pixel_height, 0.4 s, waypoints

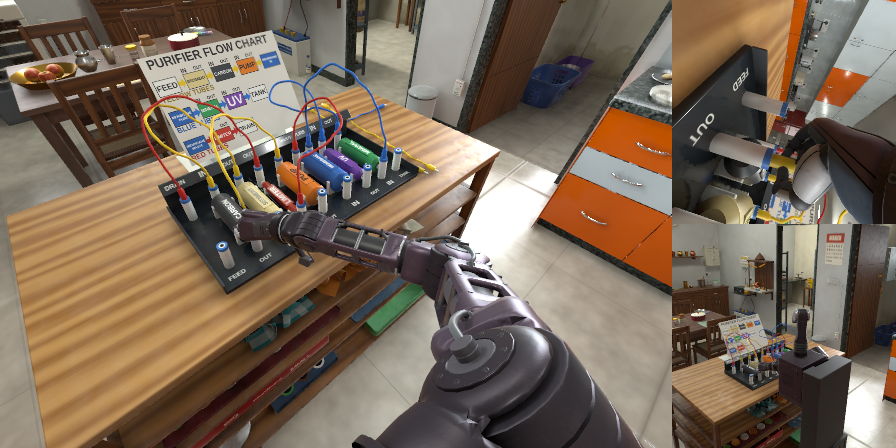R -199 513 503, -38 45 81, -92 -14 -36, 2, tips 12 29 90, 15 49 92, 6 38 53, -9 36 47, -18 35 42. Base. Head -41 46. Camera 609, 0 72 70, 100 0 0

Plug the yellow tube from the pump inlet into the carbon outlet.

R250222096500500500505t499495500i499504500m500499500r500499500l500500500 B500500500 E500500
